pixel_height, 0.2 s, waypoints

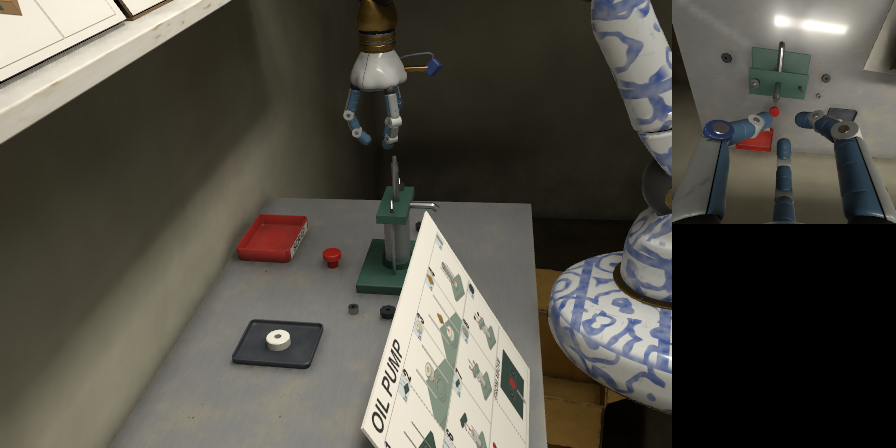R 43 444 1149, -1 100 -1, -58 -1 -81, 31, tips 0 -24 147, 20 12 147, -21 12 147. Base. Camera 721, -4 47 88, 100 8 0

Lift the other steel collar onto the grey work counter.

R391134262501486499499t500500500i500500500m500500500 B500500500
